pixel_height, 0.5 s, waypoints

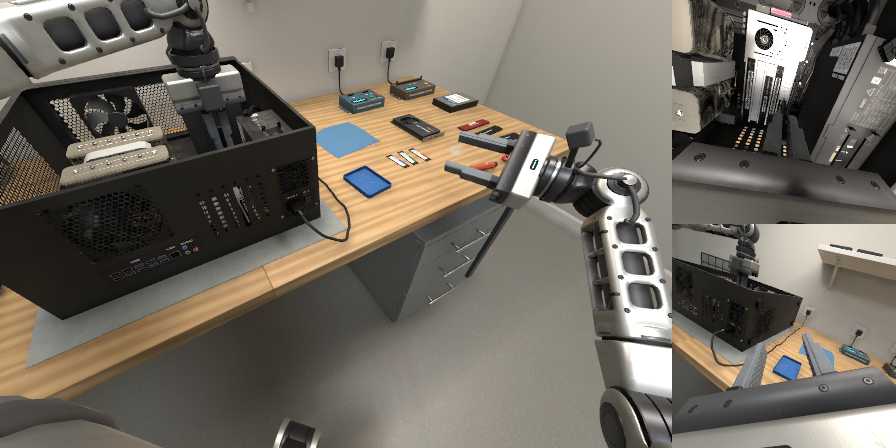R 213 242 409, -83 0 55, 48 -51 72, 50. L -214 254 465, 0 100 0, 86 0 51, 8. Camera 408, 0 71 70, 100 0 0

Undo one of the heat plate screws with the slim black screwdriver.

R458152166500500500500 L222145151500372501492
